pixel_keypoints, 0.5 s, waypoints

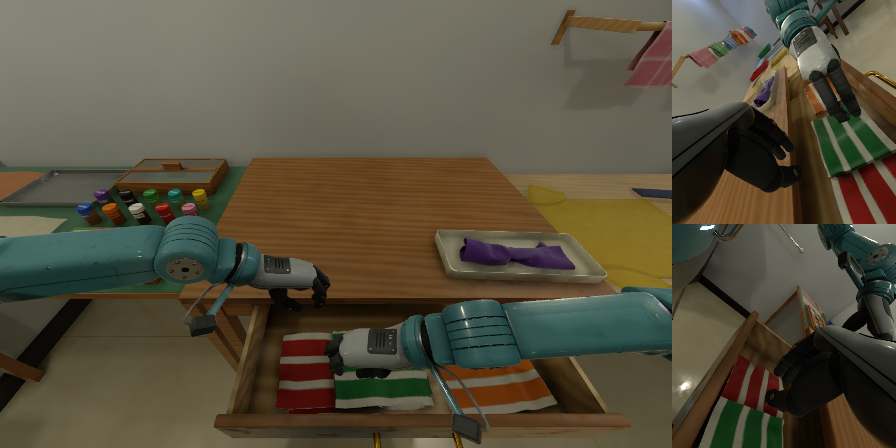R 25 244 417, -20 69 70, -96 -28 -1, 20, tips 15 29 124, 21 64 125, 4 65 125. L -54 146 456, 18 69 70, -95 31 -6, 20, tips 15 -29 124, 21 -64 125, 4 -64 125. Base. Head 0 42. Camera 1307, 0 -74 -67

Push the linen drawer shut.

R637754412577745467559715459t500500500i500500500m500500500 L349520346388591390410562414t500501500i500500500m500500500
